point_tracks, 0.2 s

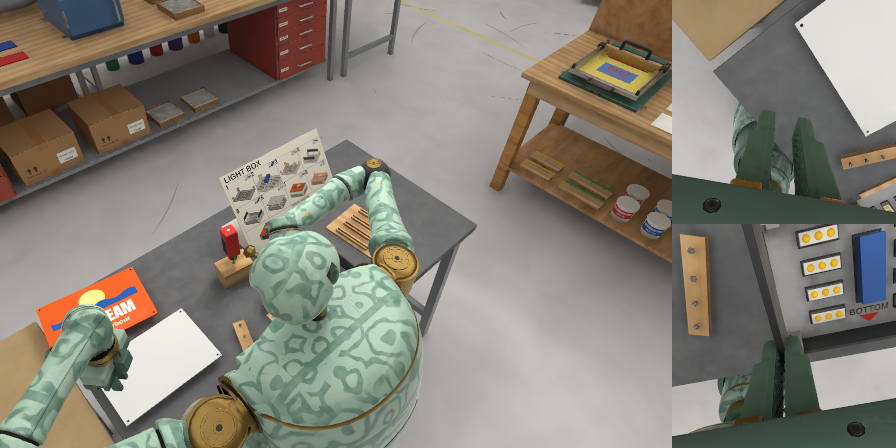R -135 158 1322, -5 68 73, 69 -51 51, 4. L -459 332 1016, -5 69 72, 7 -72 69, 15. Base. Camera 1305, 5 -68 -73
0: (284.5, 252.7, 1.234)
1: (282.6, 282.8, 1.315)
2: (289.2, 277.8, 1.328)
10: (101.2, 351.7, 0.929)
11: (121.6, 371.8, 1.028)
12: (115.2, 387.5, 1.004)
base: (0.000, 0.000, 0.000)

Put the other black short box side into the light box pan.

0: (285.2, 266.2, 1.272)
1: (283.7, 294.0, 1.355)
2: (289.1, 290.0, 1.365)
10: (101.4, 351.5, 0.929)
11: (121.7, 371.7, 1.028)
12: (115.3, 387.4, 1.004)
